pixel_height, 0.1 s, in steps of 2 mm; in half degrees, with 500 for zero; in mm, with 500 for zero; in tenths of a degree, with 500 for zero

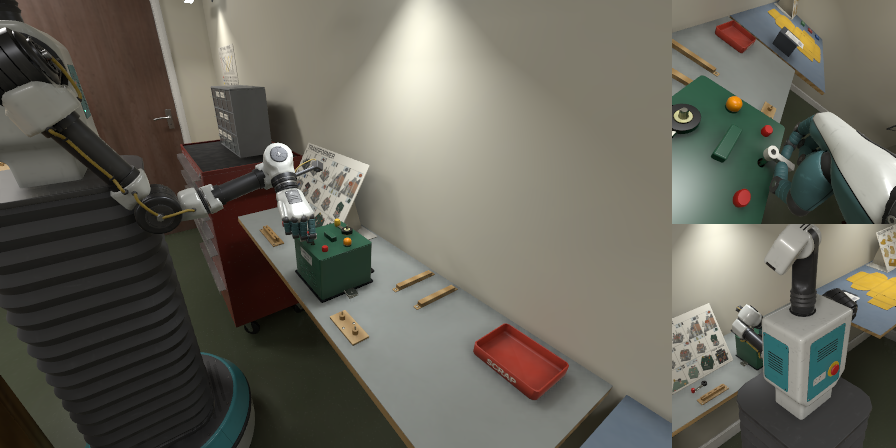R -88 393 691, 4 100 -7, 44 -8 -89, 0, tips 20 36 106, 20 54 107, 7 45 63, -10 43 56, -22 41 51. Base. Camera 1333, -1 44 90, 100 3 0

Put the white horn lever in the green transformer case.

R304242469503492502501t500507497i501493495m500499500r500500500l500500500 B500500500
